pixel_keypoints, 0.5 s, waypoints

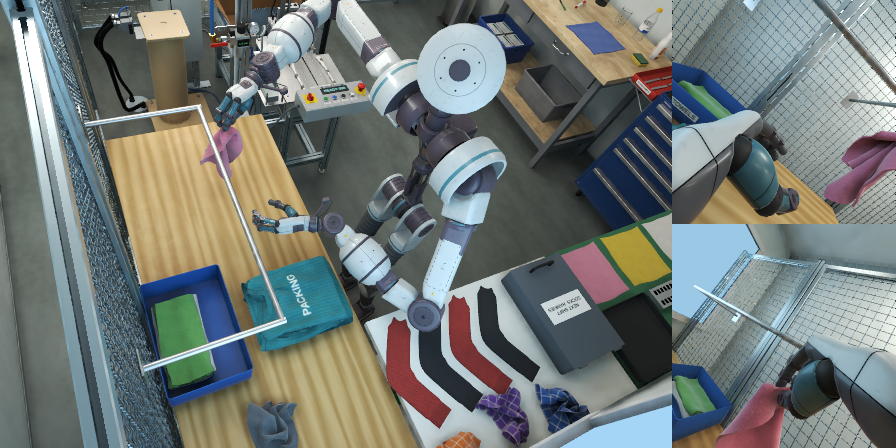R -364 -330 1595, -50 83 24, -27 12 -96, 0, tips 20 53 151, 32 73 154, 5 71 153. L -255 -54 1717, -80 -48 37, 60 -54 59, 60, tips 21 -18 153, 30 -98 154, 6 -98 155. Base. Camera 1669, 19 -54 -82

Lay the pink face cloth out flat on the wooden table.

R407302500t505527487i497480491m501492496 L450492512431460504418474509t500494500i500507500m500505500 B500500500
